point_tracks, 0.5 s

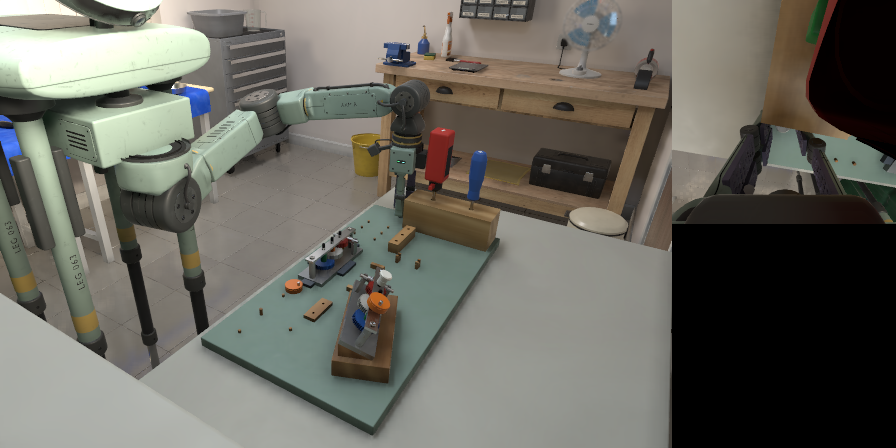R 152 -44 1114, -1 88 47, -34 44 -83, 31. Base. Camera 1384, 1 -88 -47
0: (404.6, 154.8, 1.058)
1: (403.0, 199.6, 1.135)
2: (398.1, 208.4, 1.093)
base: (0.000, 0.000, 0.000)

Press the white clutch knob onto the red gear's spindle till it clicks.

0: (404.4, 156.1, 1.059)
1: (401.8, 202.7, 1.127)
2: (399.1, 207.5, 1.104)
